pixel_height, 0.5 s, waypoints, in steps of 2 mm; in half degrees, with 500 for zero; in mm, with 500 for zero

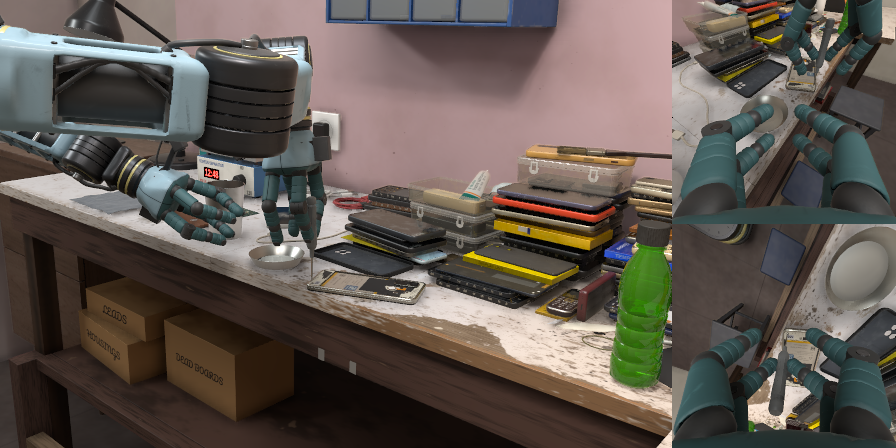R -47 278 944, 9 99 -13, 30 10 95, 44, tips 19 -30 131, 19 30 131, -19 10 129, -19 -14 131. L -156 293 1024, 89 42 -16, -17 0 -98, 20, tips 19 18 131, 19 -18 131, -19 -18 131, -19 18 131. Camera 1070, 0 27 96, 100 -1 0

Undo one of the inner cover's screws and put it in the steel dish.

R309223399500615500501i500500500m500485493r500518492 L225223388500500500499t500500499i500500499m500500499r500501499
